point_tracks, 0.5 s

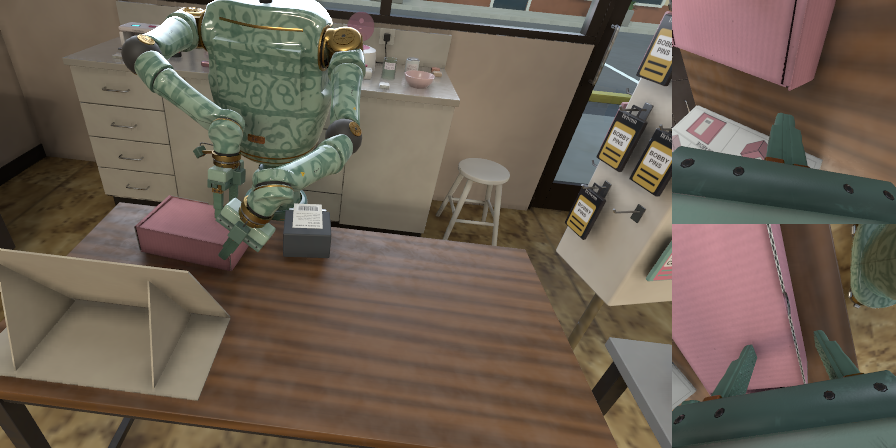R -286 -42 1077, -13 89 44, 21 -41 89, 71. L -245 64 917, -58 65 49, 78 61 12, 0. Base. Camera 686, 8 -82 -57
0: (225.6, 163.3, 1.024)
1: (217.1, 213.9, 1.037)
2: (232.8, 200.7, 1.118)
10: (250.8, 216.2, 0.859)
11: (228.2, 254.5, 0.918)
12: (220.9, 249.0, 0.916)
base: (0.000, 0.000, 0.000)

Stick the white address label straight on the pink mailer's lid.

0: (225.1, 153.3, 1.009)
1: (216.6, 204.7, 1.023)
2: (232.4, 192.0, 1.102)
10: (250.8, 216.1, 0.859)
11: (228.3, 254.4, 0.919)
12: (220.8, 248.9, 0.916)
